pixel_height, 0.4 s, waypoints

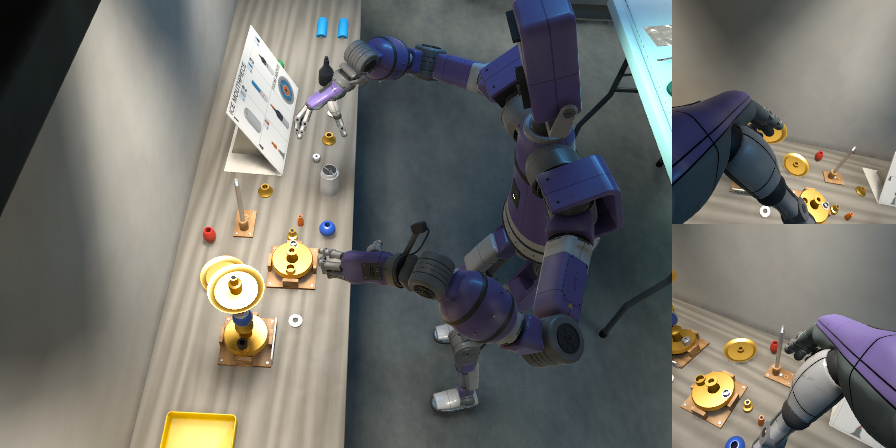R -16 1177 1163, 2 91 -42, -100 0 -6, 96, tips 15 -12 123, 21 106 124, 4 106 125, -13 107 122. L 50 1048 705, -17 64 74, 97 0 23, 96, tips 15 12 123, 21 -106 124, 4 -106 125, -13 -107 122. Base. Camera 1522, 1 81 59, 100 -2 0

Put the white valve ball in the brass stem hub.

R321132346500500500500t500500500i500500500m500500500r500500500 L350248475500500500500 B566568474
